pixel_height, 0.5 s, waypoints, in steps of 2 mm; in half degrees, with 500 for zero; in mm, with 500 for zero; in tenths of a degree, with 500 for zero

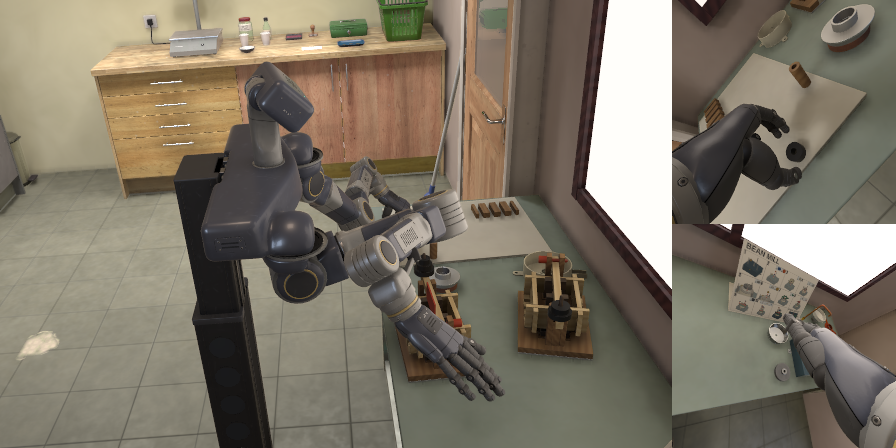R 123 764 855, -1 100 1, 87 2 -50, 28, tips 56 104 74, 27 141 100, 4 153 102, -18 144 97, -40 121 87. L 136 1077 1920, 0 100 0, -96 0 28, 55, tips 15 -12 124, 24 -81 125, 6 -82 125, -10 -40 66, -21 -40 59. Base. Camera 1908, -3 48 88, 100 7 0

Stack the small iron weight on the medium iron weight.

R438375572500500500499t500500500i500503496m500499500l499502497 L398235404501499499481t500486499i499510500m500510499r500500498l500500499 B500500500
